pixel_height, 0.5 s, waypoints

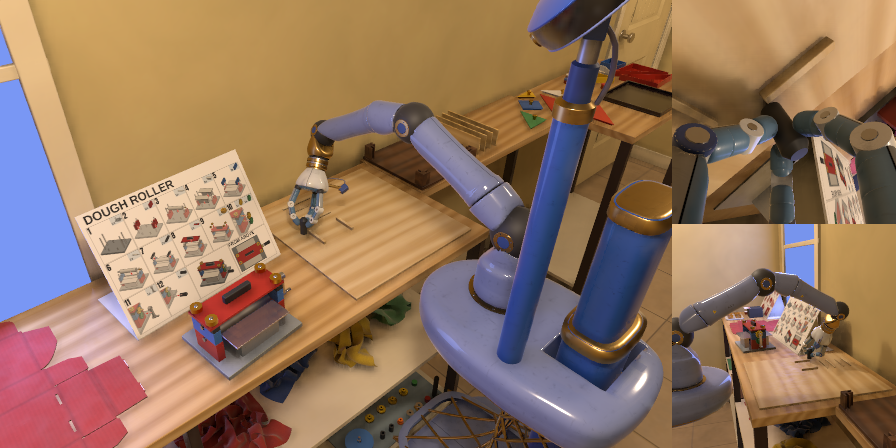R -94 862 1223, -22 79 -57, -28 -61 -74, 16, tips 0 -14 144, 16 7 145, -15 6 145. Base. Camera 909, 0 58 82, 100 1 0

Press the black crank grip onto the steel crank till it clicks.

R303213074500500500485t500510495i482492490m519492490 B500500500
